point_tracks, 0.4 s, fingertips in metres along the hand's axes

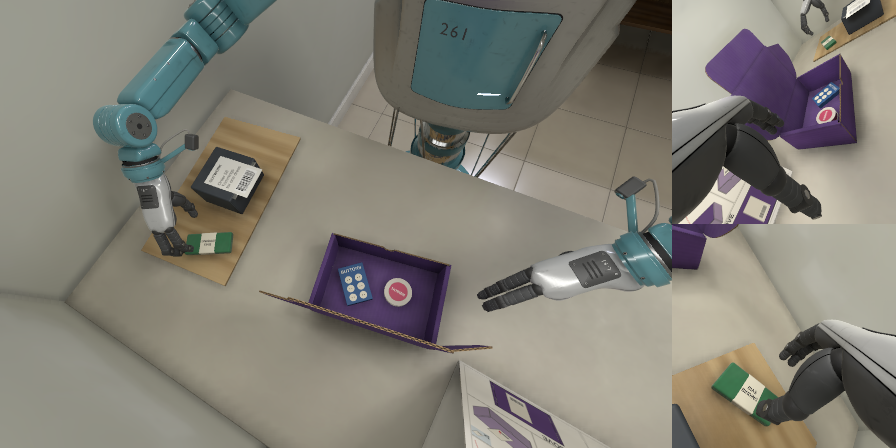R -305 12 628, 11 39 92, 1 92 -39, 63, tips 16 10 124, 21 86 126, 4 88 125. L 286 99 472, -7 41 91, 95 -24 18, 96, tips 15 12 123, 21 -106 124, 4 -106 126. Base. Camera 657, -10 -37 -93
0: (149.7, 202.6, 0.518)
1: (191.7, 210.6, 0.644)
2: (184.5, 247.6, 0.612)
3 thumb: (0.016, 0.010, 0.124)
4 index: (0.021, 0.086, 0.126)
5 middle: (0.004, 0.088, 0.125)
10: (579.9, 264.4, 0.363)
11: (548.5, 276.2, 0.483)
12: (486.0, 297.1, 0.461)
13 thumb: (0.015, 0.012, 0.123)
14 index: (0.021, -0.106, 0.124)
15 middle: (0.004, -0.106, 0.126)
base: (0.000, 0.000, 0.000)

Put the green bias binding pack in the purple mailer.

0: (170.9, 218.2, 0.571)
1: (206.0, 222.0, 0.697)
2: (200.1, 257.3, 0.665)
3 thumb: (0.015, 0.007, 0.124)
5 middle: (0.004, 0.087, 0.125)
10: (579.8, 264.5, 0.363)
11: (548.4, 276.3, 0.483)
12: (485.9, 297.2, 0.462)
